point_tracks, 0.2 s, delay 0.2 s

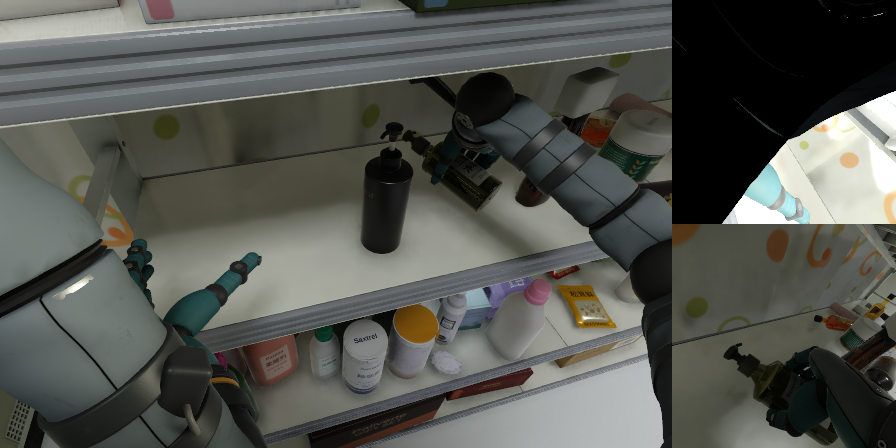R 195 -96 626, -19 55 81, 69 -52 51, 50, tips 16 14 124, 20 80 125, 4 79 125, -13 79 122, -27 88 110. L -144 34 364, 10 -61 79, 99 8 -7, 96, tips 15 12 123, 21 -106 124, 4 -106 125, -13 -107 122, -28 -104 102. Camera 442, 0 -70 -71
0: (482.4, 113.0, 0.529)
1: (435.7, 177.2, 0.609)
2: (457.0, 159.6, 0.644)
3: (0.016, 0.014, 0.124)
4: (0.020, 0.080, 0.125)
5: (0.004, 0.079, 0.125)
6: (-0.013, 0.079, 0.122)
7: (-0.027, 0.088, 0.110)
10: (126.2, 365.7, 0.270)
11: (248.7, 261.7, 0.360)
12: (138.3, 252.4, 0.369)
13: (0.015, 0.012, 0.123)
14: (0.021, -0.106, 0.124)
15: (0.004, -0.106, 0.125)
16: (-0.013, -0.107, 0.122)
17: (-0.028, -0.104, 0.102)

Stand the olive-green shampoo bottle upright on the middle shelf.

0: (484.1, 112.0, 0.527)
1: (439.6, 174.6, 0.610)
2: (456.2, 160.8, 0.638)
3: (0.016, 0.055, 0.111)
4: (0.020, 0.055, 0.119)
5: (0.005, 0.064, 0.121)
6: (-0.012, 0.072, 0.121)
7: (-0.028, 0.088, 0.110)
10: (126.3, 366.5, 0.269)
11: (248.8, 262.0, 0.360)
12: (138.3, 252.7, 0.368)
